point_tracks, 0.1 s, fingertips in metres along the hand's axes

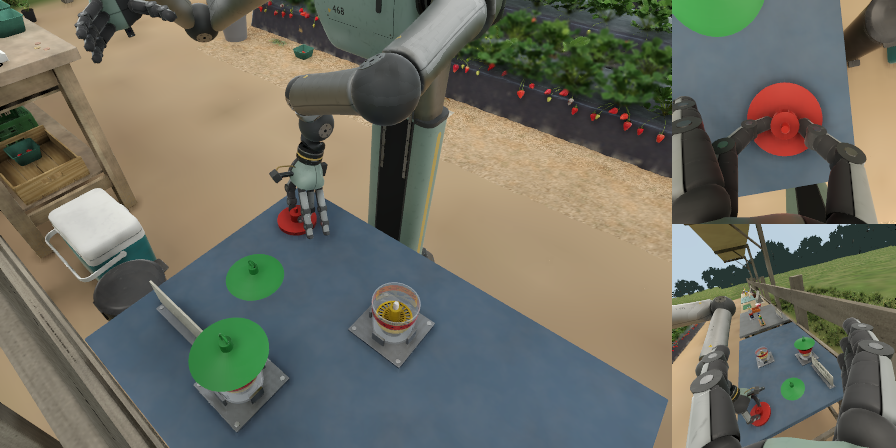R -370 -348 751, 50 66 -56, -86 46 -22, 126, tips 0 -75 145, 23 74 147, 0 74 147, -23 74 147. L -95 -29 1032, -23 80 55, -55 -57 61, 26, tips 0 24 145, 23 -97 134, 0 -20 146, -23 -96 135. Camera 748, -2 -70 -72
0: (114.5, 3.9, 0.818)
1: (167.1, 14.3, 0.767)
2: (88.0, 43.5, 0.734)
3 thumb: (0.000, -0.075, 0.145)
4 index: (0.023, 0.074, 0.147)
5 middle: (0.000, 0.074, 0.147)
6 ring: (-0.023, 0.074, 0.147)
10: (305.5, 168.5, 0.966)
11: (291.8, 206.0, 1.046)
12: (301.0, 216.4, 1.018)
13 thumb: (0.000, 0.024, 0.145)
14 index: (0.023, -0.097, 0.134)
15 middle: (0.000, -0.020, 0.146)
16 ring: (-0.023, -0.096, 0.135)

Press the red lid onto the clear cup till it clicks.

0: (114.5, 3.7, 0.818)
1: (167.2, 14.2, 0.767)
2: (88.0, 43.4, 0.734)
10: (305.7, 168.3, 0.964)
11: (293.4, 207.6, 1.040)
12: (299.5, 214.5, 1.021)
13 thumb: (0.000, 0.008, 0.139)
14 index: (0.023, -0.091, 0.139)
15 middle: (0.000, 0.003, 0.137)
16 ring: (-0.023, -0.090, 0.139)
